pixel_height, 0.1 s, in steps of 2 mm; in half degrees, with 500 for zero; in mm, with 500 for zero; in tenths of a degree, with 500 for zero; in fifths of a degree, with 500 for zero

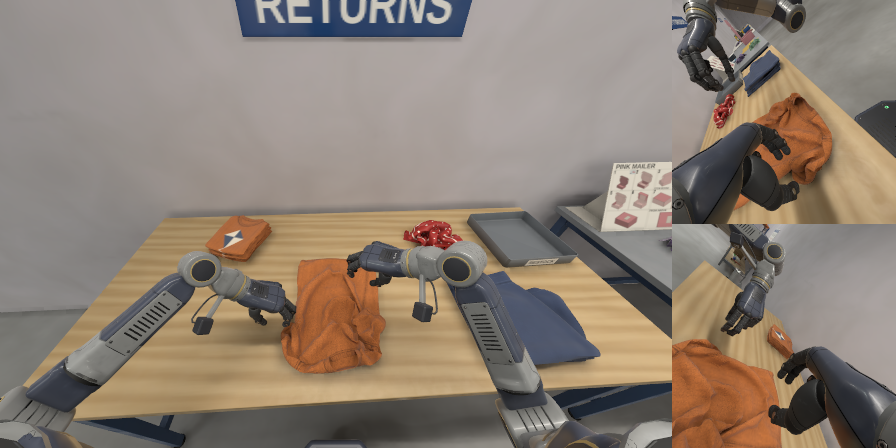R 69 463 341, -21 94 28, -87 -31 38, 39, tips 15 20 124, 24 74 125, 6 74 125, -10 40 66, -21 39 60. L -158 564 280, 0 100 0, -100 0 -9, 39, tips 15 -20 124, 24 -74 125, 6 -74 125, -10 -40 66, -22 -39 60. Base. Head 0 40. Camera 1506, 0 65 76, 100 0 0

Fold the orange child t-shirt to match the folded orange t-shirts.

R365282510493495493499t500500500r500500499l500500500 L273320471500500500499t500500500r500500499l500500500 B500500500
